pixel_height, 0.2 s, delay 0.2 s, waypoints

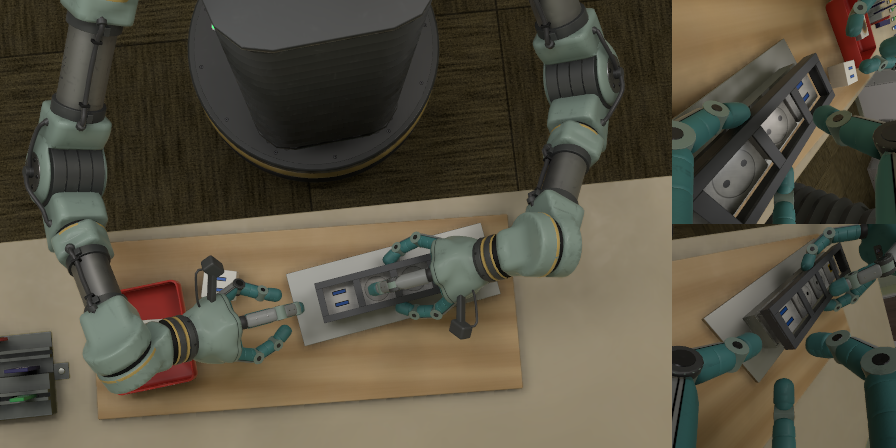R -66 1235 -9, 77 60 20, 51 -40 -76, 40, tips 0 -28 147, 24 14 147, -24 14 147. L 85 1264 29, -77 61 -20, -59 -79 -16, 58, tips 0 34 147, 33 -19 147, -34 -20 147. Base. Camera 1354, 1 100 9, 100 -1 0

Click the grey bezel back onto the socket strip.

R282311119500500500499t500500500i500500500m500500500 L390284074499500499484t500500500i455505480m545505480 B501500501
